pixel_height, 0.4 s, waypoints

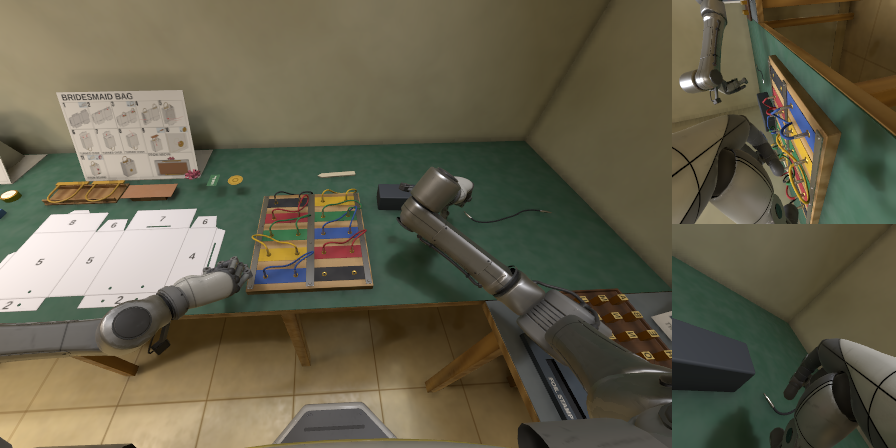R 331 529 524, 30 95 9, 64 -27 72, 20, tips 16 25 122, 17 76 124, 7 47 80, -11 43 71. L -261 547 337, -12 49 87, -99 0 -14, 20, tips 15 -25 123, 17 -76 124, 7 -47 80, -11 -44 71. Base. Head -2 49. Camera 629, 0 75 66, 100 0 0

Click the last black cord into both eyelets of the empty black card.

R470202090499528520499t500500500i500501500m500500499r500500500 L229267082500500500501t500500500i500500500m500500500r500500499 B500500500
